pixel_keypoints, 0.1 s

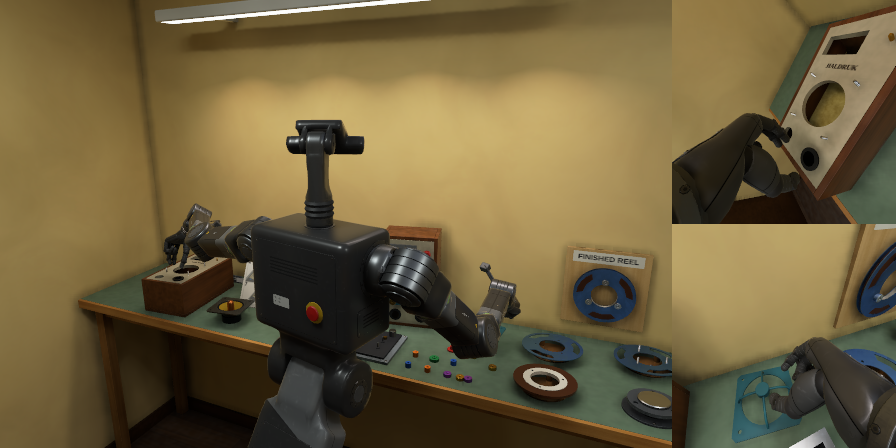R 522 288 1719, -27 59 76, 89 -15 43, 24, tips 15 20 124, 16 73 125, 6 43 74, -10 40 66, -21 39 59. L -597 147 1949, -19 98 2, 75 15 -64, 48, tips 15 -15 124, 24 -78 126, 6 -78 125, -10 -40 66, -22 -39 60. Base. Camera 836, -2 -96 -26

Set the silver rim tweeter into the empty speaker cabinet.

R674601500649631499661626501t500498500i500502500m500500500r500500500l500500500 L347510500t500500500i500500500m500500500l500500500 B500500500
